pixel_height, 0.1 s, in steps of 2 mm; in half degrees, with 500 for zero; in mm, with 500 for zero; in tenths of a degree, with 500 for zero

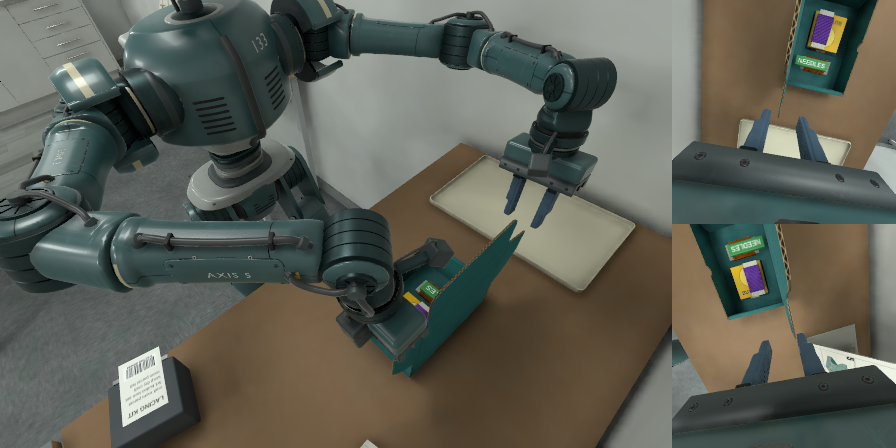R 20 445 189, 14 99 5, 63 -5 -77, 36. L 268 443 390, -7 99 -14, -64 6 77, 36. Base. Camera 1459, -8 74 66, 99 11 0

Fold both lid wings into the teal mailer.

R388338503501500501500 L523216505501499500500 B500500500
